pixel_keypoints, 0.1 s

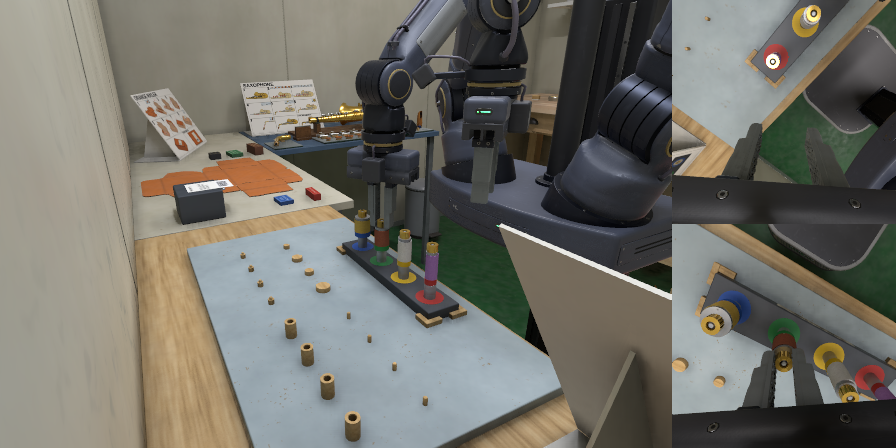R 79 -8 722, 3 93 37, 86 17 -49, 15. L 197 -48 560, 3 93 37, 46 -34 82, 40. Base. Camera 1174, -3 -93 -37

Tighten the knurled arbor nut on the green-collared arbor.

R546389499530487507561496490 L654307500 B500500500
